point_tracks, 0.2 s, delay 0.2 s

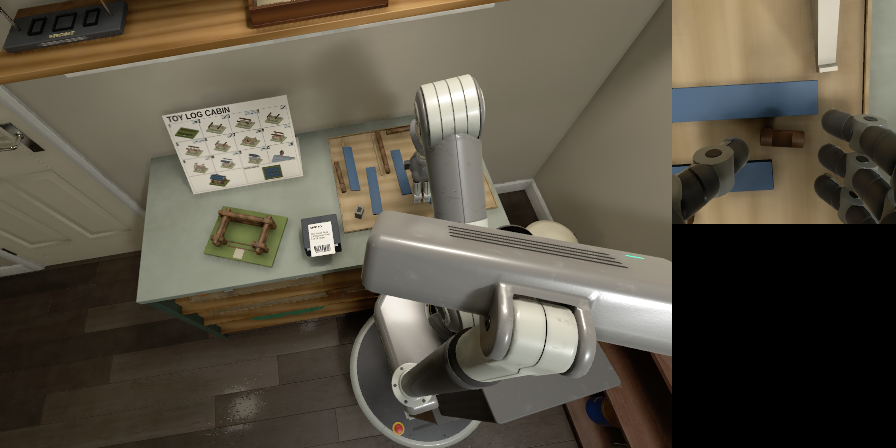R 298 -129 1229, 18 44 88, 4 89 -45, 56, tips 0 -40 176, 30 38 178, 0 38 179, -30 38 178. Base. Camera 1137, -7 -45 -89
0: (424.3, 164.5, 1.123)
1: (421.2, 175.7, 1.246)
2: (424.5, 194.5, 1.212)
3: (0.000, -0.040, 0.176)
4: (0.030, 0.038, 0.178)
5: (0.000, 0.038, 0.179)
6: (-0.030, 0.038, 0.178)
base: (0.000, 0.000, 0.000)

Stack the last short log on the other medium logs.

0: (422.4, 170.2, 1.150)
1: (419.6, 180.6, 1.273)
2: (422.7, 199.0, 1.239)
